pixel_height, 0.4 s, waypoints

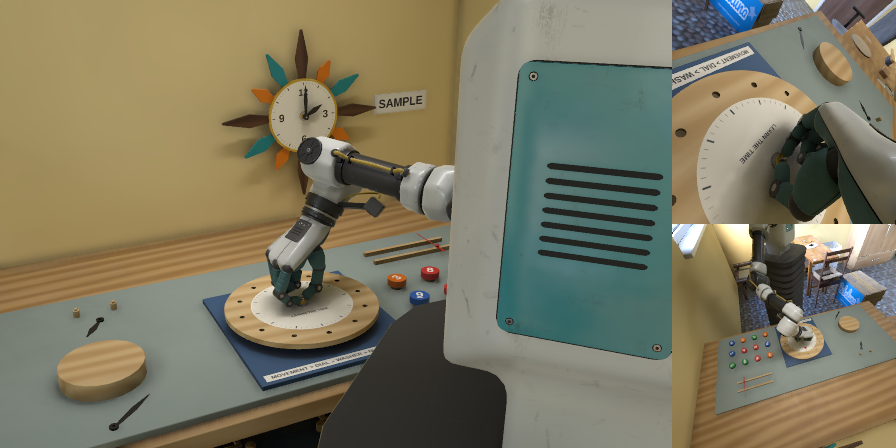R -60 549 1036, 1 100 1, -75 1 -66, 1, tips 18 34 106, 18 57 108, 6 43 69, -10 41 61, -22 40 56. Base. Camera 590, 0 37 93, 100 0 0

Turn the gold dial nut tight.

R300302042500582501499t501505498i502494497m500501497r500502497l500501498 B500500500
